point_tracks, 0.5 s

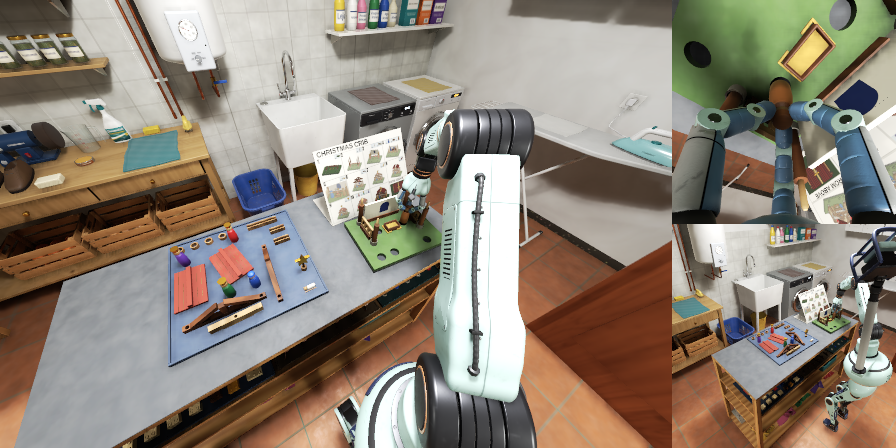R 270 -64 846, -6 67 74, -56 -64 53, 16, tips 0 -18 145, 13 7 145, -13 7 145. Base. Camera 684, 0 -69 -73
0: (417.0, 180.3, 0.757)
1: (410.0, 208.9, 0.837)
2: (403.2, 203.3, 0.856)
3: (0.000, -0.018, 0.145)
4: (0.013, 0.007, 0.145)
5: (-0.013, 0.007, 0.145)
base: (0.000, 0.000, 0.000)

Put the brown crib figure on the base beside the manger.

0: (415.4, 182.2, 0.765)
1: (407.6, 209.3, 0.848)
2: (403.7, 206.1, 0.859)
3: (0.000, -0.011, 0.142)
4: (0.005, 0.001, 0.141)
5: (-0.005, 0.003, 0.140)
